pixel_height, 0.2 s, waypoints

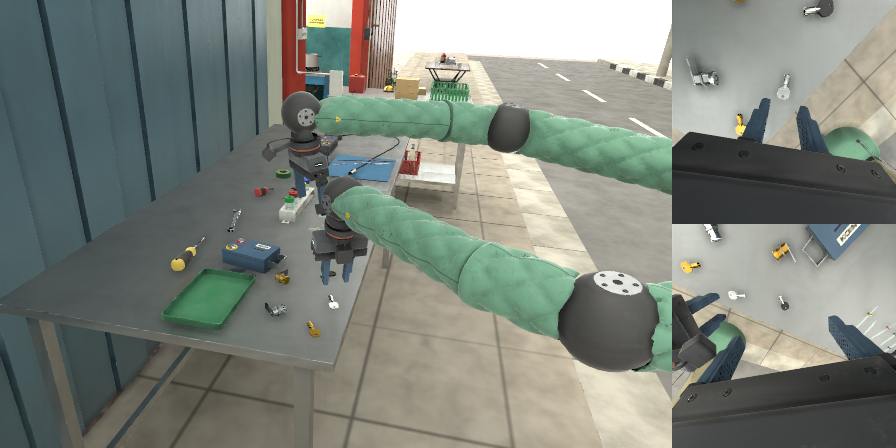R -41 415 1039, 12 99 7, -48 0 88, 110. L 18 543 909, -5 98 21, 96 -1 28, 36. Camera 628, 1 41 91, 100 -3 0

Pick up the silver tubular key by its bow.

R312199214500500500500 L332287044501504502500
